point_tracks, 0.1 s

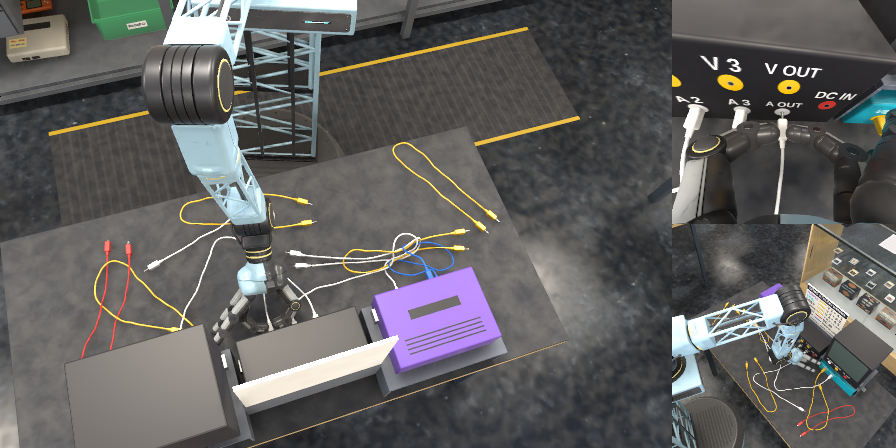R -156 249 1345, 11 96 26, -95 17 -24, 6, tips 0 -17 157, 30 126 155, 0 12 160, -30 125 156. Base. Camera 1374, 6 -41 -91
0: (262.1, 280.7, 1.313)
1: (274.6, 326.5, 1.348)
2: (263.8, 328.9, 1.342)
3: (0.000, -0.017, 0.157)
4: (0.030, 0.126, 0.155)
5: (0.000, 0.012, 0.160)
6: (-0.030, 0.125, 0.156)
base: (0.000, 0.000, 0.000)

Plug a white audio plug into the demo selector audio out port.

0: (263.1, 283.6, 1.310)
1: (274.2, 329.8, 1.344)
2: (265.9, 331.6, 1.339)
3: (0.000, -0.007, 0.151)
5: (0.000, -0.005, 0.150)
6: (-0.030, 0.128, 0.155)
